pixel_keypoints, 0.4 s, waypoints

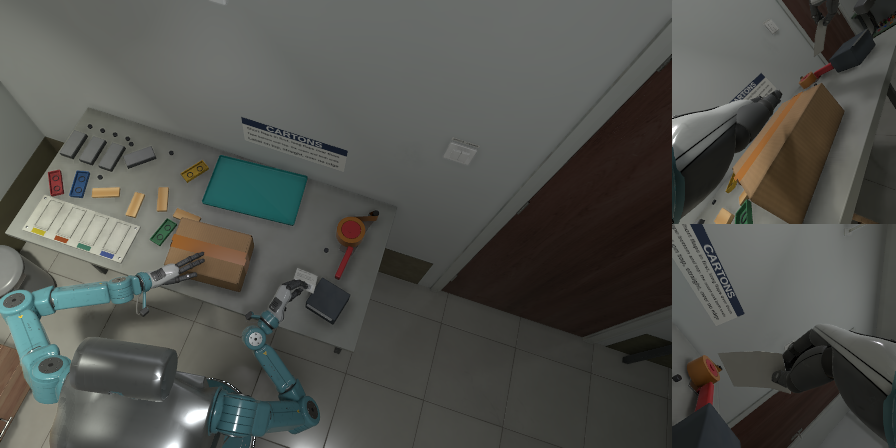R -110 204 1606, 67 -24 71, 21 -85 -49, 0, tips 16 41 124, 21 54 125, 5 52 124. L -520 179 1686, 25 16 96, -77 64 9, 30, tips 56 -104 74, 27 -143 97, 5 -154 102. Base. Camera 1758, 8 -40 -91

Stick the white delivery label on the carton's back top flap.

R431602500452576504452569504t499509497i500494498m500496498 L306565515325572513333562513t500500500i500500500m500501501 B500500500
